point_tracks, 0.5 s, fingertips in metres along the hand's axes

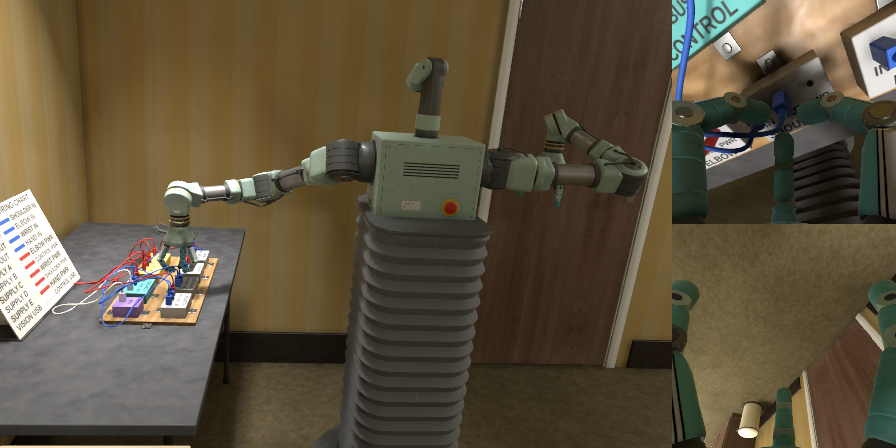R 683 -88 1763, -7 96 27, -9 -28 96, 142, tips 0 -82 147, 71 41 147, -71 41 147. L -486 145 1675, -7 96 27, -8 -28 96, 25, tips 0 21 133, 18 -11 133, -18 -10 133. Base. Camera 719, 7 -96 -27
0: (550.4, 159.8, 1.730)
1: (555.8, 202.2, 1.685)
2: (532.9, 190.8, 1.840)
3 thumb: (0.000, -0.082, 0.147)
4 index: (0.071, 0.041, 0.147)
5 middle: (-0.071, 0.041, 0.147)
10: (178.5, 232.9, 1.642)
11: (180.1, 267.1, 1.697)
12: (177.2, 272.4, 1.654)
13 thumb: (0.000, 0.021, 0.133)
14 index: (0.018, -0.011, 0.133)
15 middle: (-0.018, -0.010, 0.133)
base: (0.000, 0.000, 0.000)

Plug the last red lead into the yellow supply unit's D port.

0: (550.5, 159.9, 1.730)
1: (555.9, 202.3, 1.685)
2: (533.0, 190.8, 1.841)
10: (178.5, 204.9, 1.618)
11: (180.0, 240.6, 1.673)
12: (177.2, 245.2, 1.630)
14 index: (0.018, -0.010, 0.133)
15 middle: (-0.017, -0.010, 0.133)
